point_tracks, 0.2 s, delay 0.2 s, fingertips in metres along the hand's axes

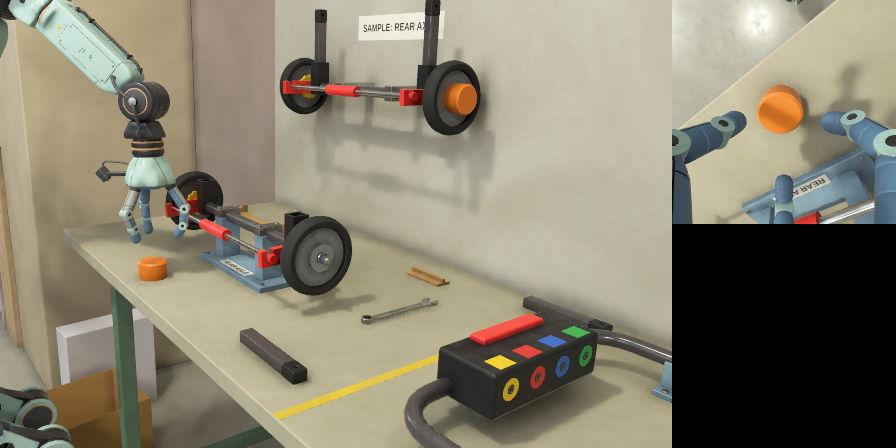R -357 15 1214, 1 98 22, 50 -19 85, 73, tips 0 -45 146, 38 22 146, -39 23 146. Base. Camera 422, 2 -97 -25
0: (148.6, 169.8, 1.188)
1: (134.7, 235.6, 1.175)
2: (170.3, 226.0, 1.254)
3 thumb: (0.000, -0.045, 0.146)
4 index: (0.038, 0.022, 0.146)
5 middle: (-0.039, 0.023, 0.146)
base: (0.000, 0.000, 0.000)

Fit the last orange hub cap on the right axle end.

0: (147.0, 183.2, 1.180)
1: (131.0, 249.2, 1.172)
2: (169.0, 238.3, 1.248)
4 index: (0.039, 0.022, 0.146)
